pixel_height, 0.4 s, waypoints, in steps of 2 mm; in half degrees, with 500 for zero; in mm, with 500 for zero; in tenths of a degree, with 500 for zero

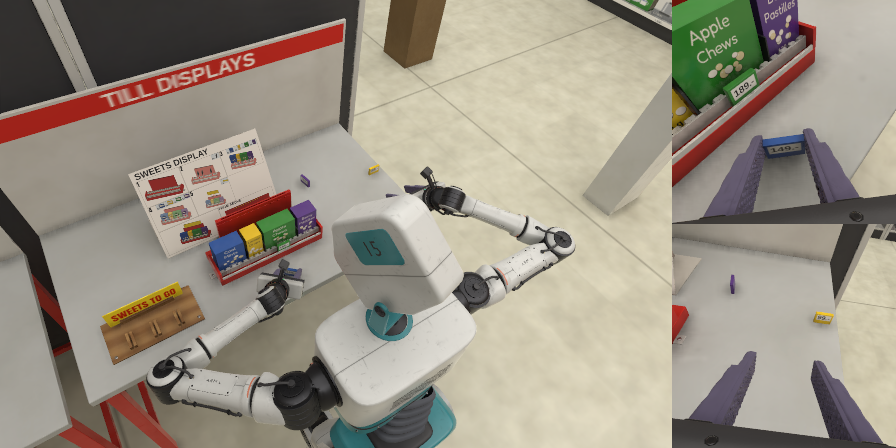R 259 1081 978, -41 64 65, 84 0 54, 64. L -83 1228 760, 14 64 75, 98 -1 -18, 45. Base. Camera 2108, 4 79 61, 100 -5 0

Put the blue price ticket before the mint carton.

R398192513 L283266456500490500487 B500500500
